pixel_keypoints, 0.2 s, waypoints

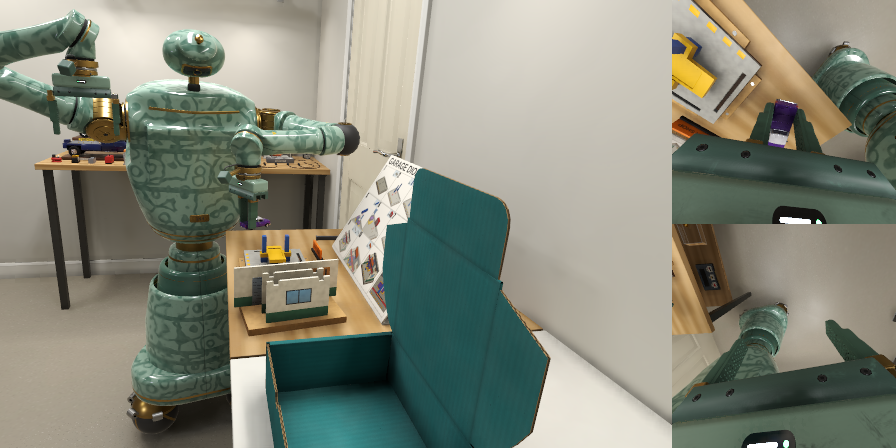R -580 -220 994, -6 95 29, -91 7 -42, 110. L -234 -5 1132, -7 95 30, -72 -26 65, 29. Base. Camera 410, 6 -96 -29

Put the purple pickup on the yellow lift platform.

R247277500 L414428491410491492417497492 B500500500
